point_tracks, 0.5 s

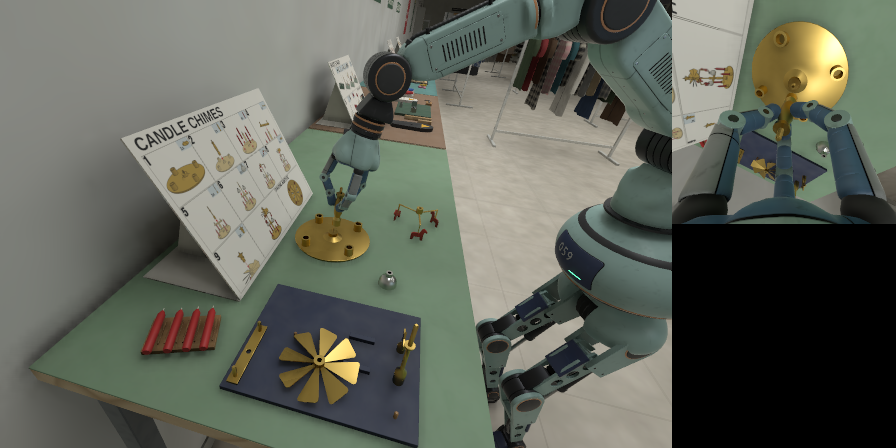R 6 -46 656, -32 82 48, 90 42 -11, 13, tips 0 -13 146, 14 9 146, -12 7 146. Base. Camera 423, 8 -83 -55
0: (358.2, 147.3, 0.598)
1: (330.9, 197.9, 0.657)
2: (345.1, 204.3, 0.654)
3: (0.000, -0.013, 0.146)
4: (0.014, 0.009, 0.146)
5: (-0.012, 0.007, 0.146)
base: (0.000, 0.000, 0.000)

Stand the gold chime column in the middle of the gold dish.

0: (357.8, 150.6, 0.601)
1: (333.2, 201.7, 0.660)
2: (342.1, 205.7, 0.658)
3: (0.000, -0.004, 0.142)
4: (0.001, 0.000, 0.139)
5: (0.001, -0.001, 0.139)
